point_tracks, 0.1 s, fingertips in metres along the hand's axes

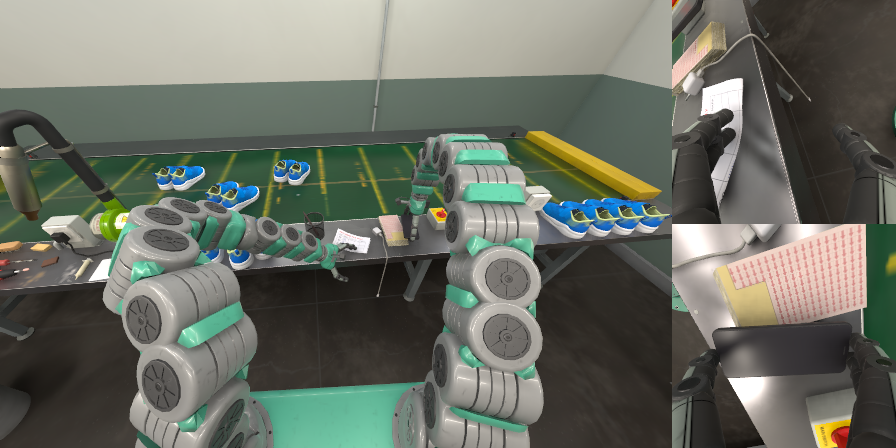R 316 4 953, 0 72 69, 12 -69 72, 126, tips 0 -79 143, 12 76 145, -12 77 145. L 50 155 892, 67 34 66, -22 94 -25, 110, tips 0 64 146, 12 -63 147, -12 -63 147. Camera 1496, 0 -72 -69
0: (416.2, 201.6, 0.870)
1: (411.4, 236.4, 0.900)
2: (407.2, 212.6, 1.005)
3 thumb: (0.000, -0.079, 0.143)
4 index: (0.012, 0.076, 0.145)
5 middle: (-0.012, 0.077, 0.145)
10: (326.5, 254.7, 0.813)
11: (344.1, 278.4, 0.876)
12: (350.9, 246.3, 0.909)
13 thumb: (0.000, 0.064, 0.146)
14 index: (0.012, -0.063, 0.147)
15 middle: (-0.012, -0.063, 0.147)

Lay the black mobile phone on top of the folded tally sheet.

0: (411.8, 201.6, 0.861)
1: (404.0, 236.1, 0.894)
2: (406.1, 213.3, 0.994)
3 thumb: (0.000, -0.052, 0.151)
4 index: (0.012, 0.053, 0.152)
5 middle: (-0.012, 0.055, 0.151)
10: (326.6, 254.6, 0.814)
11: (344.2, 278.2, 0.876)
12: (351.0, 246.5, 0.909)
15 middle: (-0.012, -0.059, 0.147)
